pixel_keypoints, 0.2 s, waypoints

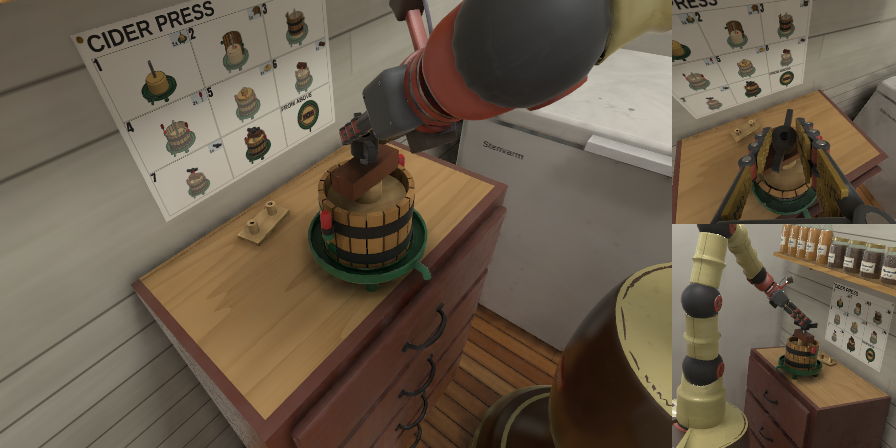R 40 -121 493, -26 -4 97, 92 -32 23, 36. Camera 493, -7 -72 -69

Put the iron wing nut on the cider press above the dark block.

R543333492511364513544358490
